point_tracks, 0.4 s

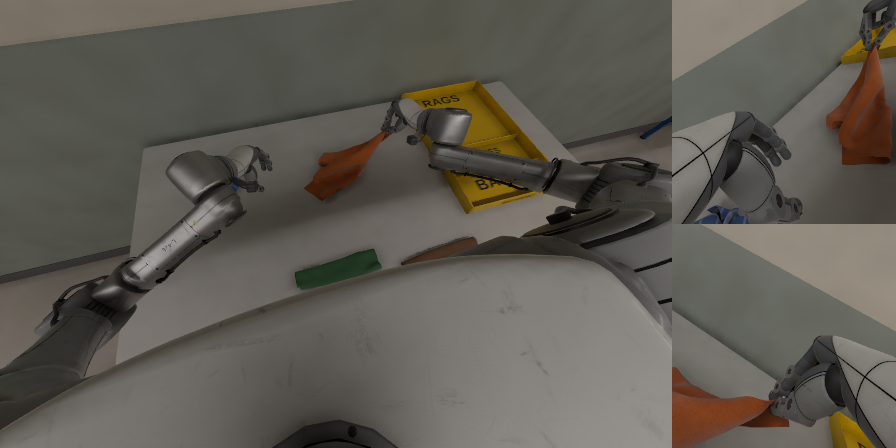R 167 -316 734, -29 9 95, -36 -93 -3, 0, tips 17 42 135, 26 53 135, 6 52 136, -11 47 60. L -205 -133 636, 11 28 95, -11 96 -27, 49, tips 13 -18 134, 25 -83 136, 6 -84 135, -11 -44 71. Base. Camera 1462, 0 -44 -90
0: (408.1, 105.0, 0.620)
1: (387.0, 129.5, 0.734)
2: (384.8, 123.7, 0.734)
3: (0.017, 0.042, 0.135)
4: (0.026, 0.053, 0.135)
5: (0.006, 0.052, 0.136)
6: (-0.011, 0.047, 0.060)
10: (241.0, 151.6, 0.522)
11: (260.3, 187.4, 0.627)
12: (265.1, 165.4, 0.646)
13: (0.013, -0.018, 0.134)
14: (0.025, -0.083, 0.136)
15: (0.006, -0.084, 0.135)
16: (-0.011, -0.044, 0.071)
base: (0.000, 0.000, 0.000)

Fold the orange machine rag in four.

0: (409.2, 105.7, 0.623)
1: (388.1, 130.0, 0.738)
2: (385.9, 124.3, 0.737)
3: (0.020, 0.063, 0.128)
4: (0.022, 0.043, 0.131)
5: (0.005, 0.043, 0.130)
10: (242.3, 151.7, 0.523)
11: (260.9, 187.5, 0.628)
12: (265.7, 165.6, 0.647)
16: (-0.011, -0.043, 0.071)
